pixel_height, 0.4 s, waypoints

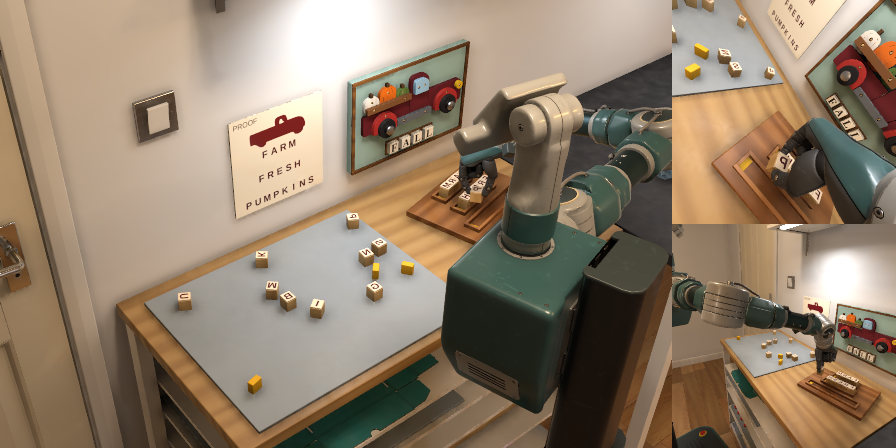R 321 1123 1630, 7 100 -2, -93 8 36, 11, tips 15 28 124, 15 63 125, 7 45 63, -10 43 56, -22 42 51. Base. Camera 1220, 0 60 80, 100 0 0

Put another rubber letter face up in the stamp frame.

R511168092500529498489t502516496i503484495m500500500r500500500l500500500 B500500500
